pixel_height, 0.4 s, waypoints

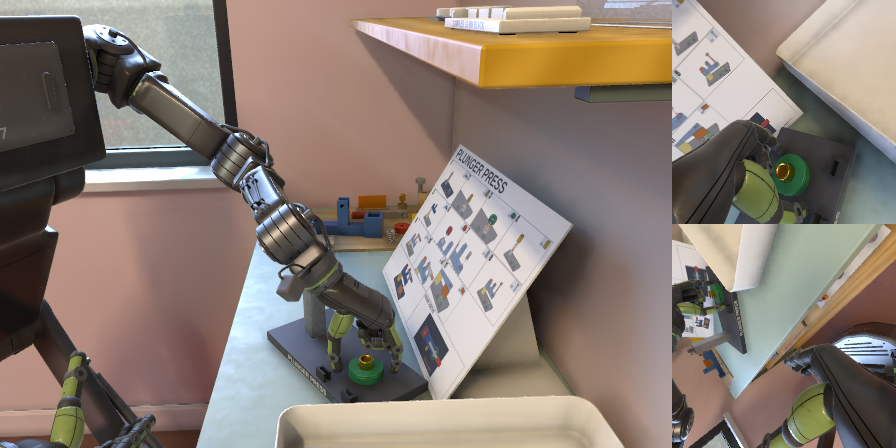R -270 402 497, 6 -17 98, 44 89 13, 96, tips 15 -12 123, 21 106 124, 4 106 125, -13 107 122, -28 104 102. L 30 467 631, 0 100 0, -100 0 7, 43, tips 15 -7 124, 15 -86 126, 6 -43 74, -10 -40 66, -21 -39 59. Base. Camera 504, -1 37 93, 100 3 0

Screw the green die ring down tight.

R111394102500500500500 L365363037500500500493t500495500i500504500r500500500l500500500 B500500500
